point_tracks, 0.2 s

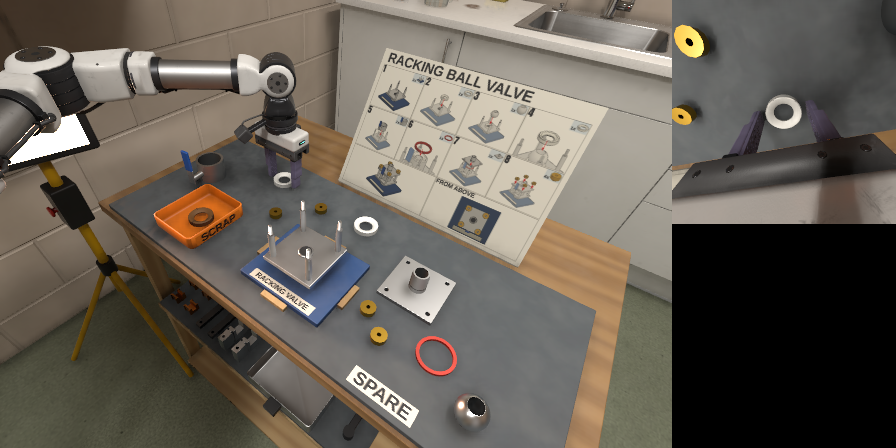R -117 -108 800, -4 73 68, -80 -44 41, 59. Camera 504, 5 -73 -69
0: (279.8, 126.4, 0.718)
1: (296.5, 181.9, 0.784)
2: (270.4, 168.5, 0.816)

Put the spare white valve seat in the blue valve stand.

0: (279.8, 126.6, 0.718)
1: (293.6, 180.6, 0.788)
2: (273.1, 170.0, 0.813)
